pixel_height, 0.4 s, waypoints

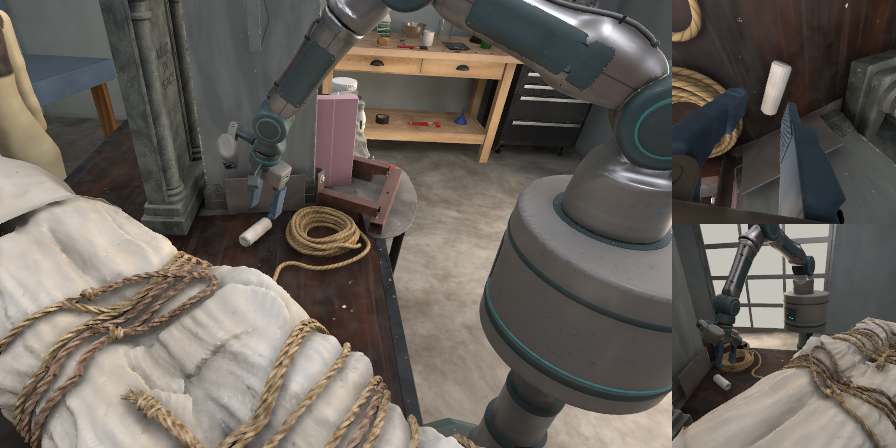R -165 559 860, -23 95 21, -85 -30 43, 46. Camera 674, 3 58 81, 100 -6 0

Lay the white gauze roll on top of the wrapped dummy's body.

R248225029499504502500
